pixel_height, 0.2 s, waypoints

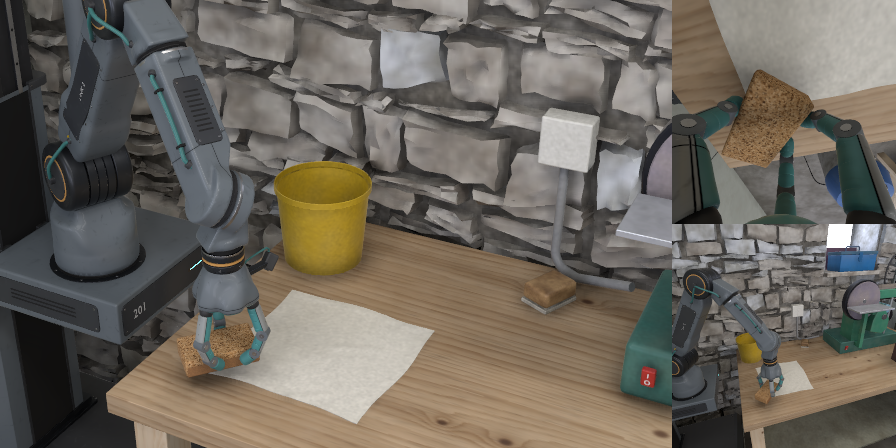R -154 918 1302, 1 100 0, 32 0 -95, 54, tips 0 -57 146, 19 15 146, -19 15 146. Camera 969, 0 48 88, 100 0 0

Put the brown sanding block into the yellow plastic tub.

R243307101500501501486t500529496i494483495m506482494
